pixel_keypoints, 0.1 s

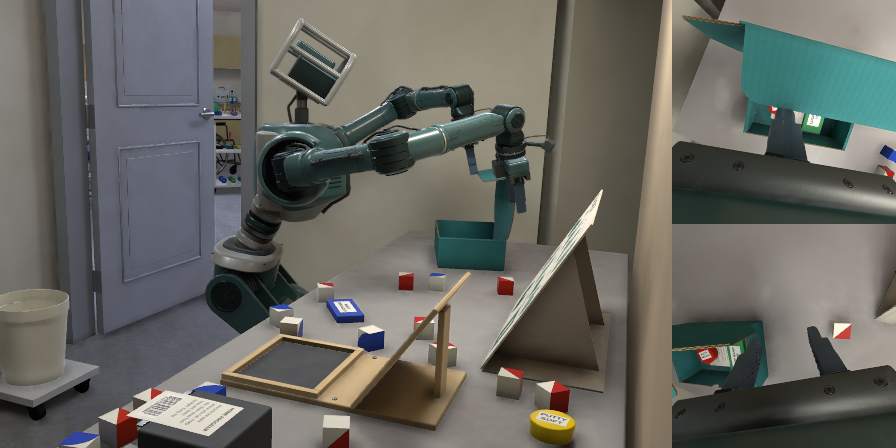R 430 -51 1639, 21 89 40, 5 39 -92, 55. L 385 -151 1934, 22 96 17, -11 19 -97, 0. Base. Camera 1218, 3 -98 -19

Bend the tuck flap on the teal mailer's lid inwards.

R673396500674458500683475500 L619347524628411513627408532 B500500500
